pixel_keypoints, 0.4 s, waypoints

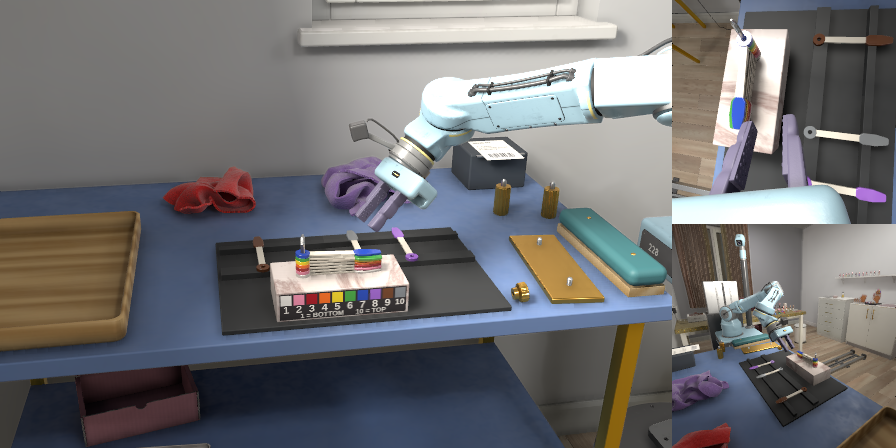R 45 -15 1101, -63 78 2, -44 -38 82, 29. Camera 547, 1 -91 -41

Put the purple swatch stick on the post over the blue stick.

R587393561569501549544488537
